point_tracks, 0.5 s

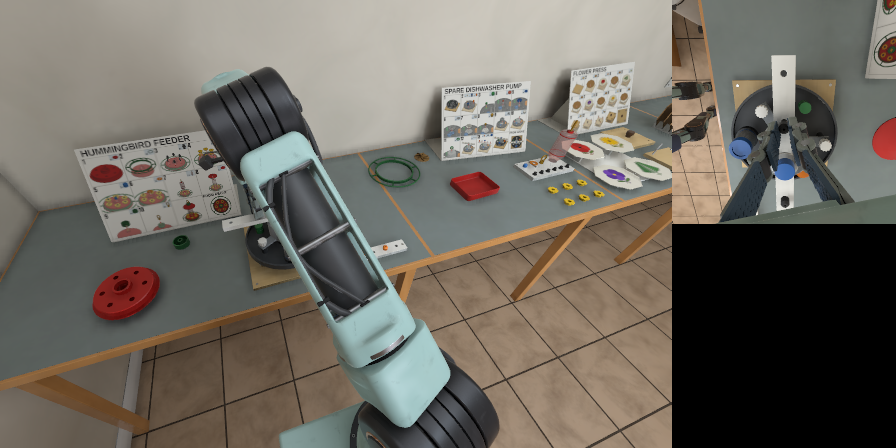R -221 -41 799, 0 71 71, -55 -59 59, 14. Base. Camera 727, 0 -70 -71
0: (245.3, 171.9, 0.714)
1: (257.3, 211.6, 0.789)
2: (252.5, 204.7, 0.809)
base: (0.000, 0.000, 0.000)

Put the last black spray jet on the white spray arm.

0: (243.4, 173.1, 0.715)
1: (254.5, 211.2, 0.794)
2: (251.7, 207.1, 0.806)
